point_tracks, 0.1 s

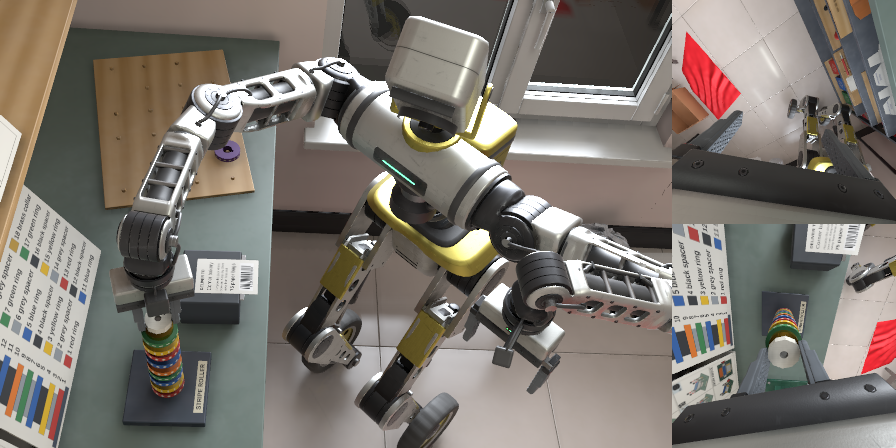R -273 144 1230, -9 61 78, 94 -19 26, 41. L 247 200 1196, -9 61 78, -72 -59 37, 110. Base. Camera 1323, 9 -61 -78
0: (150.0, 272.9, 1.136)
1: (136.9, 321.6, 1.222)
2: (176.7, 312.7, 1.238)
10: (523.3, 315.2, 1.101)
11: (466.8, 329.5, 1.220)
12: (536.3, 386.2, 1.171)
base: (0.000, 0.000, 0.000)

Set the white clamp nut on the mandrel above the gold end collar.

0: (149.4, 273.1, 1.137)
1: (133.1, 322.5, 1.221)
2: (179.4, 312.0, 1.240)
10: (523.2, 315.1, 1.101)
11: (466.7, 329.5, 1.220)
12: (536.2, 386.2, 1.171)
